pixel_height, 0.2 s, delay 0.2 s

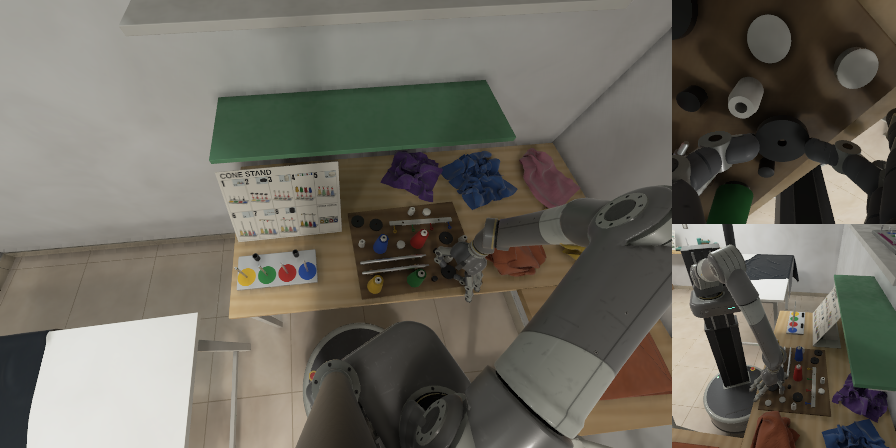R 422 944 261, -13 98 -12, 66 -1 -75, 41, tips 0 -35 158, 30 107 171, 0 29 160, -30 107 171. Base. Head 59 64. Camera 976, 0 90 44, 100 0 0

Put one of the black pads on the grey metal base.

R446256114498471501485t500512495i500496502m500482493r500496502 B500500500 E499500
